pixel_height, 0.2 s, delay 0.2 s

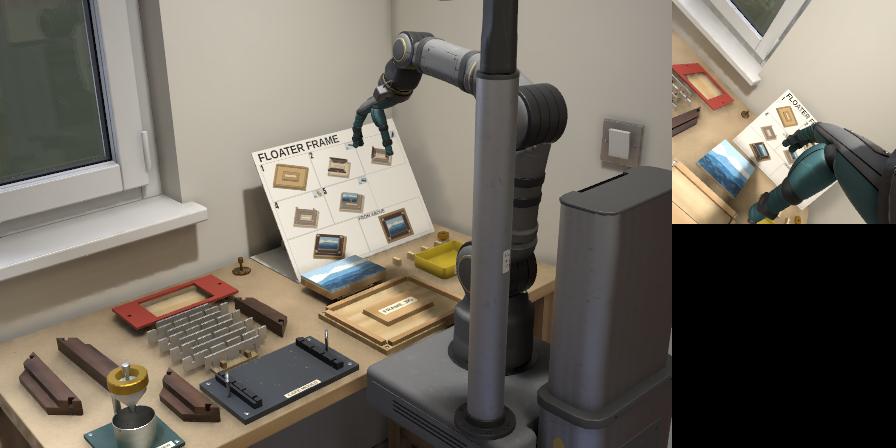R 55 421 1478, 1 100 -2, -63 2 77, 79, tips 13 -7 104, 18 85 105, 3 86 105. Base. Camera 749, -1 36 93, 100 4 0

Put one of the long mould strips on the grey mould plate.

R337159296472500476463t500519500i500481500m500480500 B500500500
